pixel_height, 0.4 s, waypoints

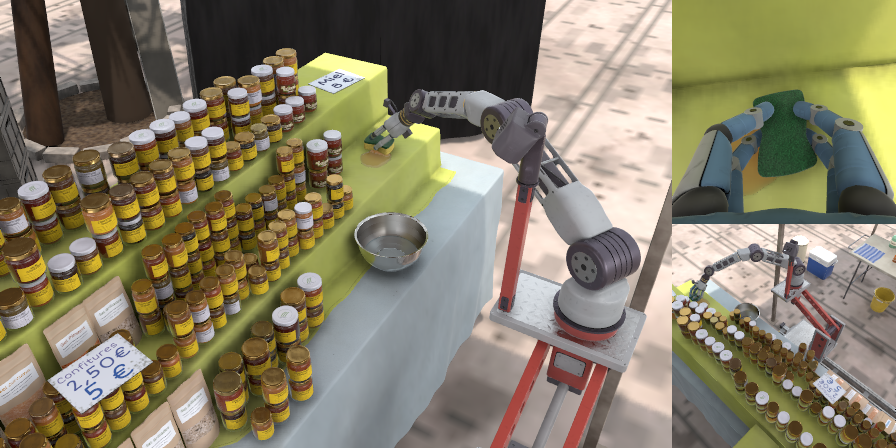R 114 1117 1958, -54 72 44, 63 0 78, 21, tips 18 -18 147, 18 18 147, -18 25 149, -18 -26 149. Base. Camera 1313, -2 60 80, 100 3 0

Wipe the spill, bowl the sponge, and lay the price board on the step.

R378140188500500500499t500500500i500500500m500489498r500512497
